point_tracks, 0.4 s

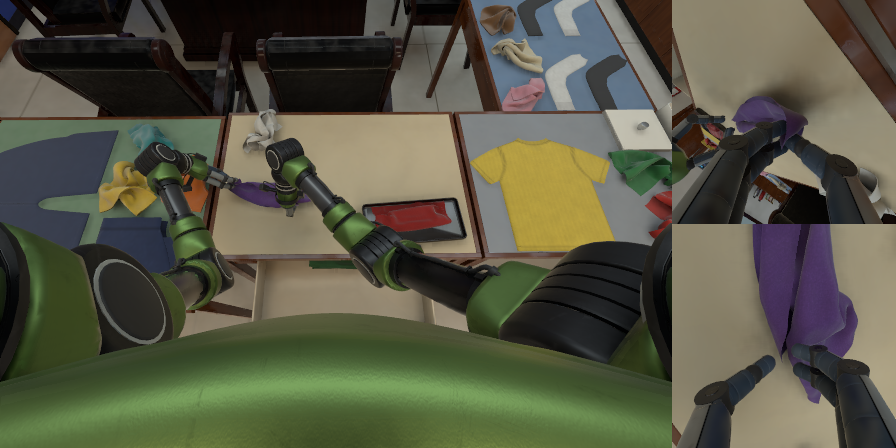R -137 -74 895, 0 13 99, 13 -98 13, 17, tips 0 -18 146, 12 17 147, -12 17 146. L -347 -141 903, 67 27 70, -48 -56 68, 0, tips 0 6 146, 12 -4 148, -12 -1 147. Base. Head 0 69. Camera 1638, 0 -36 -93
0: (286.9, 191.8, 0.776)
1: (292.5, 206.2, 0.892)
2: (294.2, 195.2, 0.897)
3: (0.000, -0.018, 0.146)
4: (0.012, 0.017, 0.147)
5: (-0.012, 0.017, 0.146)
10: (193.6, 165.7, 0.820)
11: (230.0, 179.3, 0.910)
12: (231.4, 182.1, 0.896)
13: (0.000, 0.006, 0.146)
14: (0.012, -0.004, 0.148)
15: (-0.012, -0.001, 0.147)
base: (0.000, 0.000, 0.000)
head: (0.000, 1.198)

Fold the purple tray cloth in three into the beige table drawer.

0: (287.5, 191.5, 0.791)
1: (292.8, 206.4, 0.907)
2: (294.7, 198.5, 0.912)
3: (0.000, -0.011, 0.143)
4: (0.012, 0.011, 0.145)
5: (-0.012, 0.012, 0.145)
13: (0.000, -0.008, 0.139)
14: (0.012, 0.010, 0.141)
15: (-0.012, 0.011, 0.141)
